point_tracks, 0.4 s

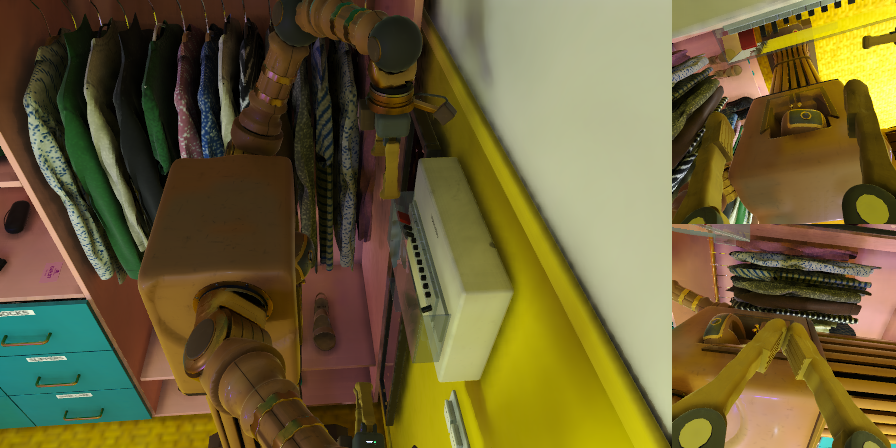R 48 297 863, 1 -71 71, -16 70 70, 0. L 80 -89 797, 0 73 69, 7 68 -73, 100. Camera 2039, 0 -73 -68
0: (364.5, 461.6, 0.778)
1: (363.4, 387.7, 0.856)
2: (361.2, 392.9, 0.870)
10: (389.3, 102.8, 0.715)
11: (389.5, 191.8, 0.754)
12: (379.1, 147.6, 0.841)

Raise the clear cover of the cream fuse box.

0: (380.4, 419.2, 0.825)
1: (381.4, 348.0, 0.881)
2: (379.1, 351.5, 0.898)
10: (389.0, 102.5, 0.715)
11: (389.2, 191.5, 0.754)
12: (378.8, 147.5, 0.841)
